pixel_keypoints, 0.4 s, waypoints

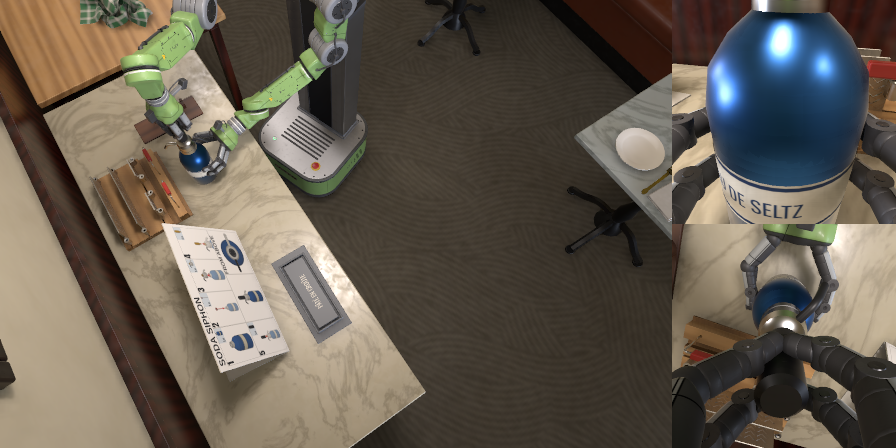R -447 -266 1262, -1 34 94, 82 54 -19, 0, tips 20 -7 145, 18 6 145, -18 8 145, -18 -9 145. L -443 -206 1447, -72 69 -6, -68 -69 24, 82, tips 18 50 147, 18 -49 147, -18 -48 147, -18 50 147. Base. Camera 2180, 0 -34 -94

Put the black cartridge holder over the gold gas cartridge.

R326322501341354502341364500t499502499i500497499m500496499r500505499 L390366500354390499372417501t500480499i498535495m498535494r498460494 B500500500
